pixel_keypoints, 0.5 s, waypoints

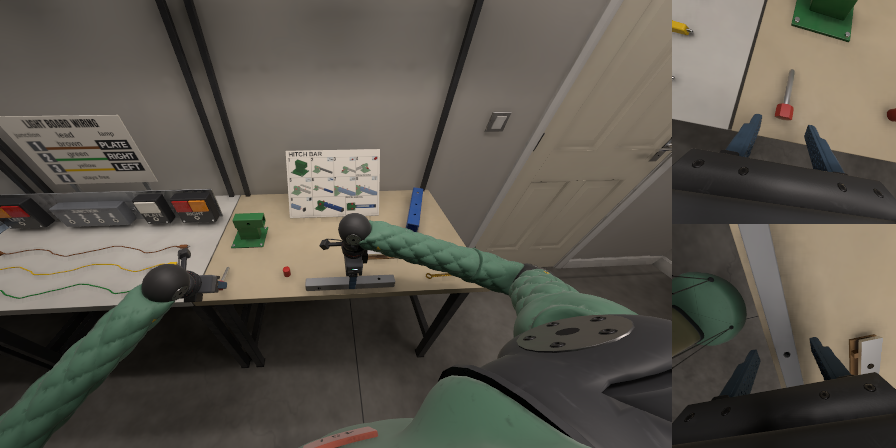R 49 169 741, -1 75 67, -5 -66 75, 70. L -392 197 711, -3 29 96, 100 -4 4, 60. Camera 677, 0 -75 -66

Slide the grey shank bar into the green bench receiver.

R515553545514599551512573530 L363590568393591557373593558
